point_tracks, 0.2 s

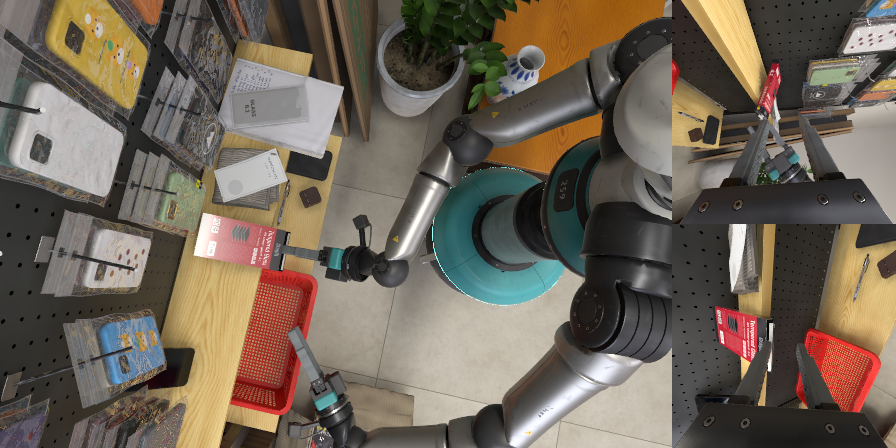R -87 59 1015, -82 -11 56, 53 21 82, 37. L -78 212 916, -47 -88 12, -2 -12 -99, 44. Camera 1002, -1 -12 -99
0: (340.8, 259.3, 0.948)
1: (285.6, 248.8, 0.991)
2: (301.7, 253.1, 1.038)
10: (323.6, 391.4, 0.902)
11: (292.7, 335.8, 0.885)
12: (296.0, 332.2, 0.948)

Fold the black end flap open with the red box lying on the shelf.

0: (340.7, 259.4, 0.948)
1: (285.5, 248.9, 0.992)
2: (301.7, 253.2, 1.038)
10: (320.9, 386.4, 0.901)
11: (289.3, 330.5, 0.885)
12: (293.2, 327.7, 0.949)
